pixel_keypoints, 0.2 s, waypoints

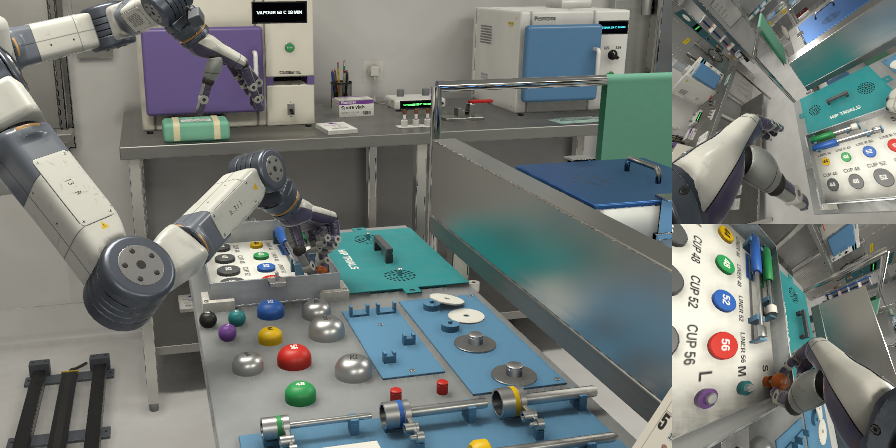R -28 79 1409, 32 94 12, 45 -26 85, 11, tips 17 29 124, 16 64 125, 7 45 63, -10 43 56, -22 42 51. L -202 -225 1552, 1 96 29, -88 14 -45, 96, tips 15 12 123, 21 -106 124, 4 -106 125, -13 -107 122, -28 -104 102. Base. Camera 526, -1 -96 -29

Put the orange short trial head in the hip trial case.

R461469500480570504485565497t501516495i502485495m500500500r500500500l500500500 L391227500
